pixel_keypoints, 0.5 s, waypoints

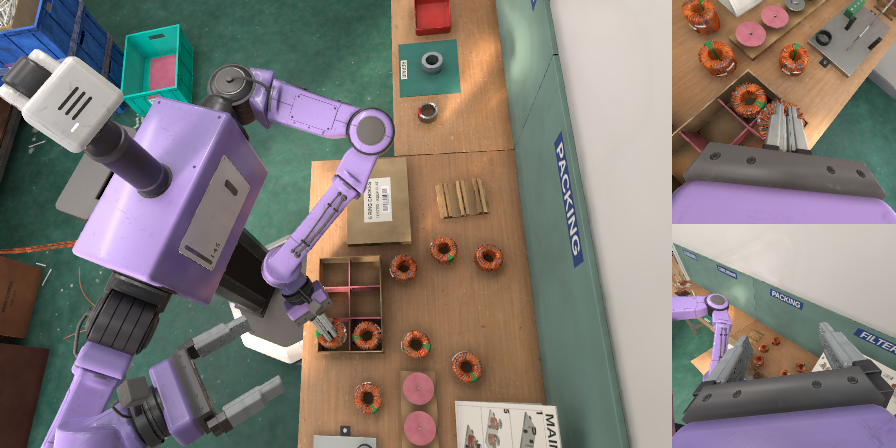R -104 171 586, 85 -42 32, 53 58 -62, 94. L -16 250 1043, 48 76 43, -83 56 -6, 4. Base. Camera 1165, -16 -34 -92

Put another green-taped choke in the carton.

R331769500 L469610533489668531500656531 B500500500
